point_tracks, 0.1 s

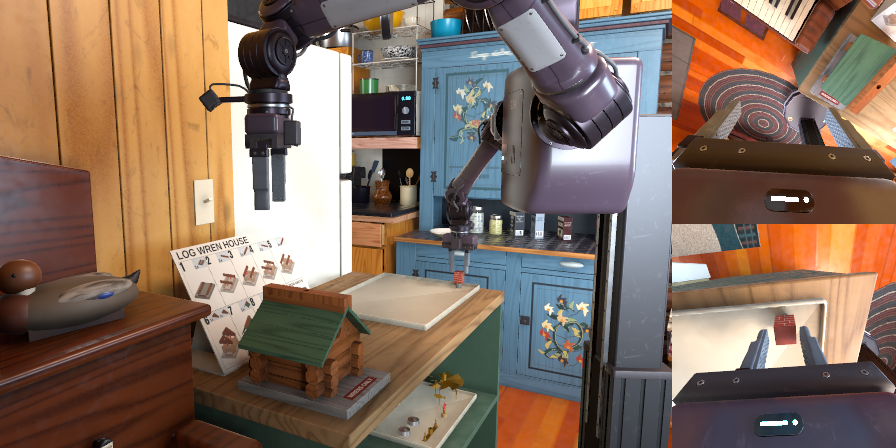R 425 156 1867, 0 99 15, 85 7 -52, 40. L -98 -40 811, 1 99 14, 9 -14 99, 110. Base. Camera 499, -1 -99 -14
0: (459.0, 233.8, 1.849)
1: (449.6, 267.0, 1.882)
2: (466.4, 269.0, 1.851)
10: (268.1, 115.2, 0.793)
11: (278.4, 192.7, 0.875)
12: (260.3, 201.0, 0.746)
base: (0.000, 0.000, 0.000)

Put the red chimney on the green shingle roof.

0: (459.0, 239.5, 1.851)
1: (449.7, 272.5, 1.885)
2: (466.4, 274.6, 1.854)
10: (268.0, 115.2, 0.793)
11: (278.4, 192.7, 0.875)
12: (260.4, 201.0, 0.747)
